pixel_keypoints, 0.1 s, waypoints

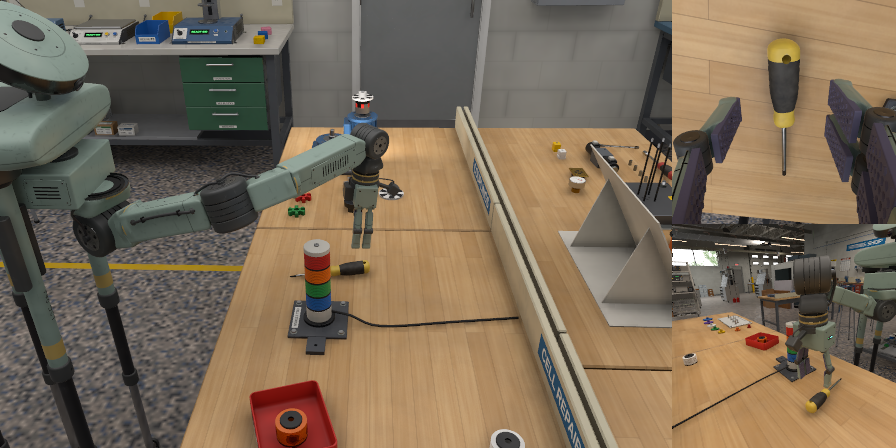R 57 26 1448, -7 87 48, 11 49 -87, 60. Base. Camera 848, -2 -87 -49

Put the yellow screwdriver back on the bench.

R522428486523482489527507488 B500500500
